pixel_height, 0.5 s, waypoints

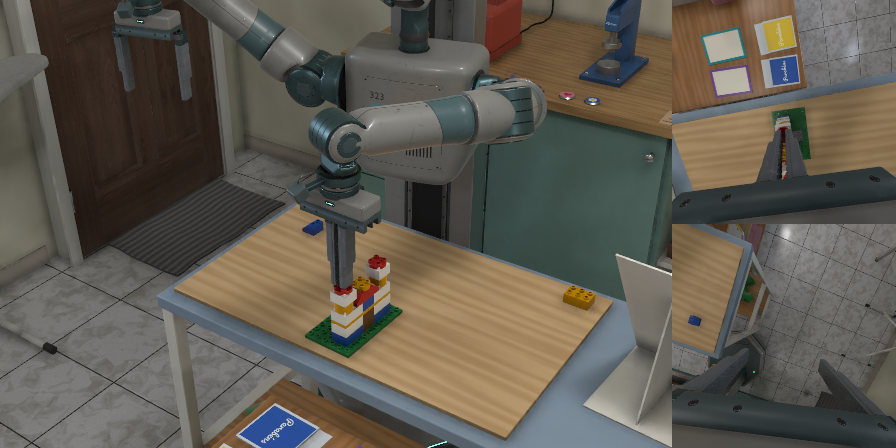R -392 739 1778, 0 100 0, -91 0 41, 128. L -16 864 1255, 0 100 0, -78 0 62, 7. Base. Camera 1009, -2 52 86, 100 3 0

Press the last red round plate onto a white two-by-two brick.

R157088270500500500500 L341284129500500500502 B500500500
